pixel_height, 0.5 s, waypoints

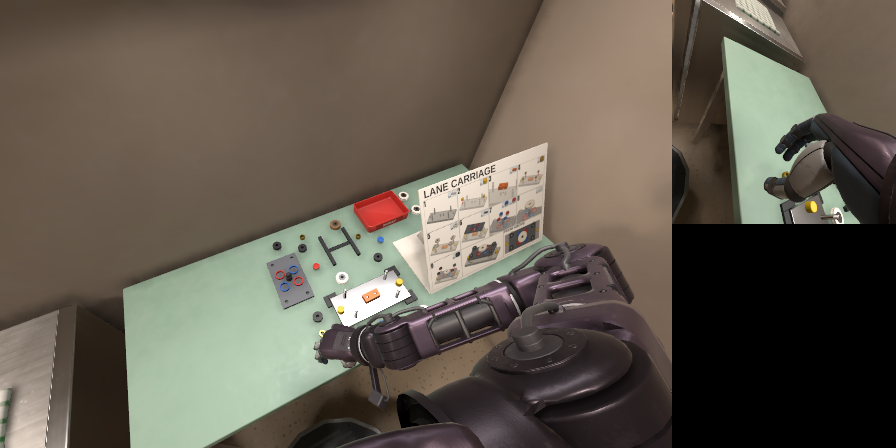R -2 647 167, 0 100 1, -95 0 32, 28, tips 13 19 105, 20 60 105, 5 60 105, -8 34 56, -18 33 50. Base. Camera 758, 0 78 63, 100 0 0

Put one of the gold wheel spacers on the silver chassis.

R334357110499500500499t500500499i500500500m500500499r500500500l500500500 B603473501
